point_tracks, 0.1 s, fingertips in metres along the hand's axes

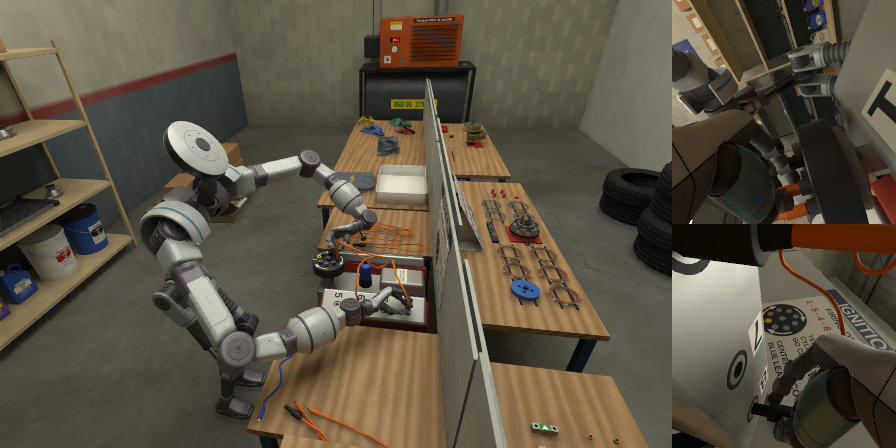R 288 342 1465, 89 43 13, 36 -85 39, 9, tips 17 41 153, 38 73 155, 3 68 153. L 3 118 1702, -21 66 -73, 97 21 -9, 4, tips 18 -46 152, 37 -69 155, 8 -73 157. Base. Camera 1148, -4 -85 -52
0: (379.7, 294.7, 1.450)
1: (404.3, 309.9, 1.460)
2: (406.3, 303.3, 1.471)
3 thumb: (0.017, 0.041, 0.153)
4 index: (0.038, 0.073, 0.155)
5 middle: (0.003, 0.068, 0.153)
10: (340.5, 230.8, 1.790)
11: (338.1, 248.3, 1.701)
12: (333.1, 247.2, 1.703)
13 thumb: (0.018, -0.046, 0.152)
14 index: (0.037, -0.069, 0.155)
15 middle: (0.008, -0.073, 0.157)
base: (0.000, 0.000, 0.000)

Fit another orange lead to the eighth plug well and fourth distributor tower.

0: (380.3, 296.4, 1.468)
1: (404.8, 310.7, 1.480)
2: (406.2, 306.1, 1.489)
3 thumb: (0.028, 0.091, 0.127)
4 index: (0.029, 0.047, 0.145)
5 middle: (0.007, 0.049, 0.142)
10: (341.0, 231.3, 1.790)
11: (338.1, 248.6, 1.702)
12: (334.0, 247.7, 1.704)
13 thumb: (0.029, -0.093, 0.126)
14 index: (0.028, -0.043, 0.142)
15 middle: (0.007, -0.044, 0.140)
